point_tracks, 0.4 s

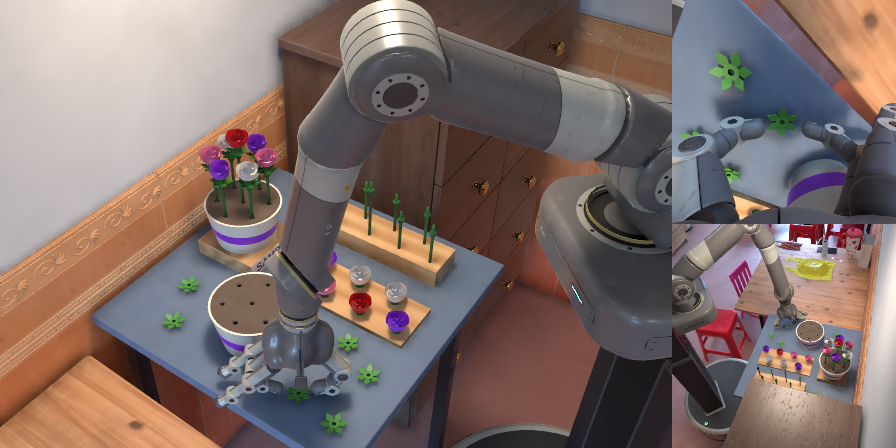R -65 280 1261, -5 76 65, -100 -2 -5, 45, tips 0 -35 158, 30 123 159, 0 33 160, -30 123 159. Base. Camera 1827, 0 -76 -65
0: (297.2, 342.4, 1.183)
1: (315.4, 389.6, 1.262)
2: (276.7, 389.4, 1.259)
3: (0.000, -0.035, 0.158)
4: (0.030, 0.123, 0.159)
5: (0.000, 0.033, 0.160)
6: (-0.030, 0.123, 0.159)
base: (0.000, 0.000, 0.000)

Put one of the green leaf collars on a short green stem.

0: (297.2, 344.5, 1.187)
1: (315.7, 391.5, 1.266)
2: (276.6, 391.2, 1.263)
3: (0.000, -0.036, 0.158)
4: (0.030, 0.126, 0.156)
6: (-0.030, 0.126, 0.156)
